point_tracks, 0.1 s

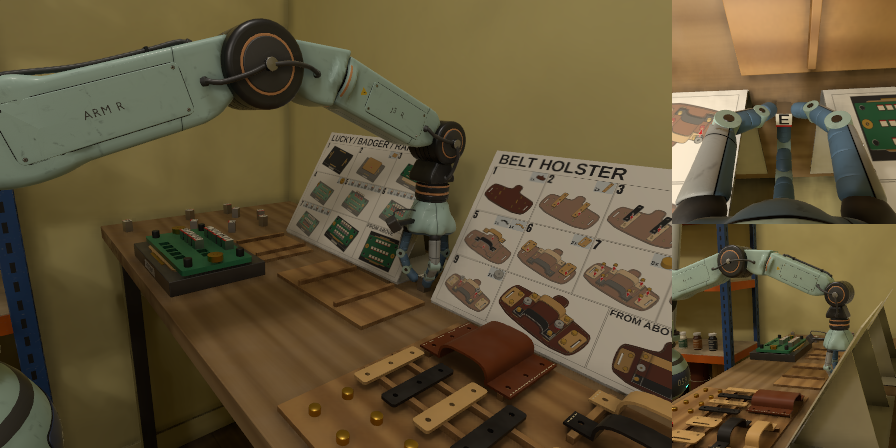R 168 99 796, -3 96 27, -8 -27 96, 19, tips 0 -18 147, 15 9 147, -15 9 147. Base. Camera 337, 3 -96 -27
0: (428.9, 213.8, 0.764)
1: (426.3, 279.1, 0.777)
2: (420.5, 271.0, 0.815)
3: (0.000, -0.018, 0.147)
4: (0.015, 0.009, 0.147)
5: (-0.015, 0.009, 0.147)
base: (0.000, 0.000, 0.000)

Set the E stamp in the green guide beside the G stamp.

0: (428.8, 213.8, 0.764)
1: (425.1, 277.5, 0.785)
2: (421.6, 272.6, 0.808)
3: (0.000, -0.008, 0.142)
4: (0.004, 0.001, 0.140)
5: (-0.004, 0.002, 0.140)
